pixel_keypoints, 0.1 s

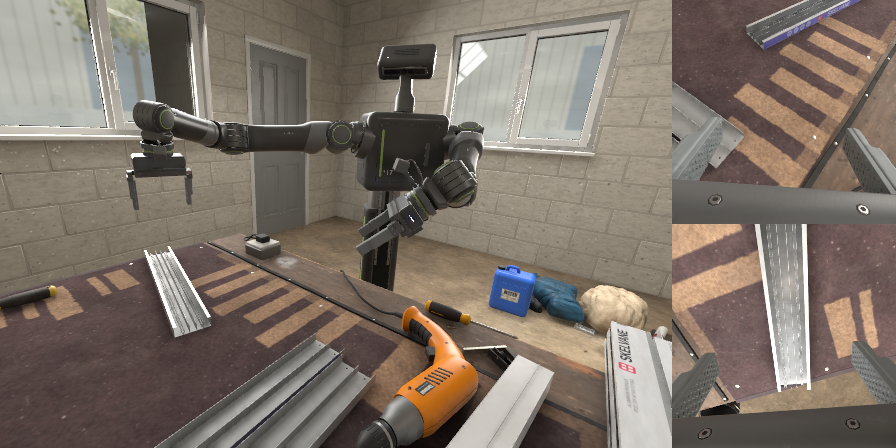R -445 -57 793, -12 91 40, -80 14 -58, 110. L 59 31 646, -81 53 25, 11 -29 95, 100. Camera 1236, 4 -96 -29

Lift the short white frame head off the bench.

R324410508 L575489510
